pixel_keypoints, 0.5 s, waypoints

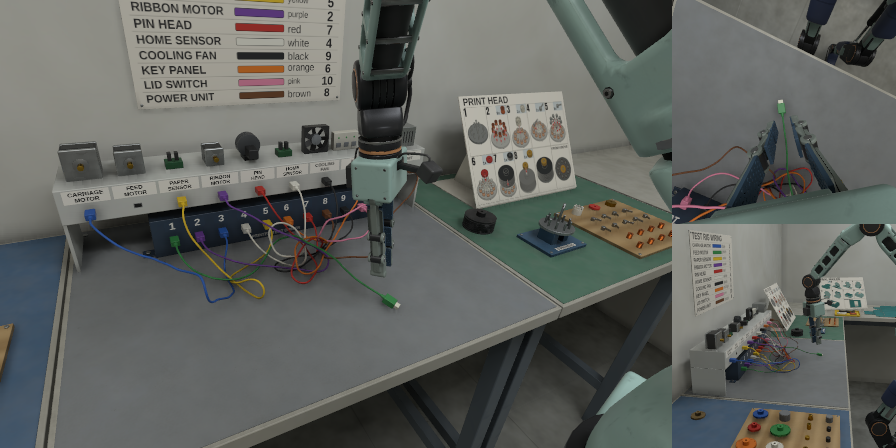R 77 59 667, 6 90 44, -39 42 -82, 25. Base. Camera 1263, 6 -87 -49

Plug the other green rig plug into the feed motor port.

R551508541555589535546610540
